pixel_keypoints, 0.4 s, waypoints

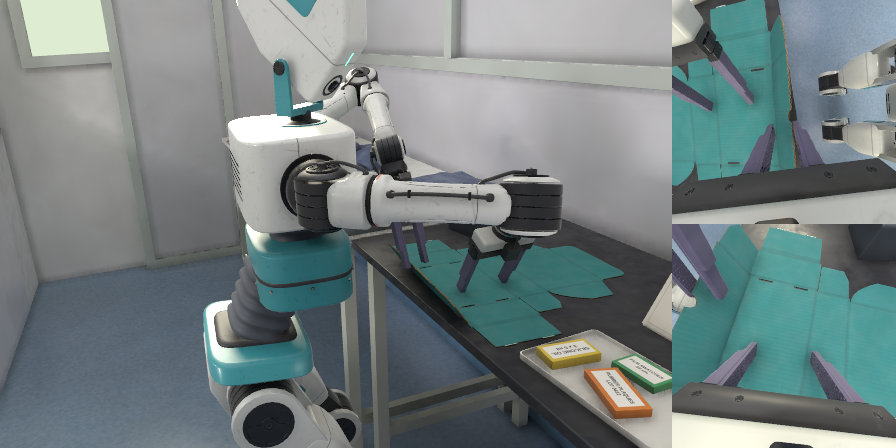R 334 130 1284, -11 69 71, 94 -16 30, 99. L 182 83 1298, 24 96 15, -93 28 -25, 34. Base. Camera 575, -5 -94 -32

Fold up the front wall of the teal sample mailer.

R659537502619598499666582502 L578469542581545516597541514 B500500500
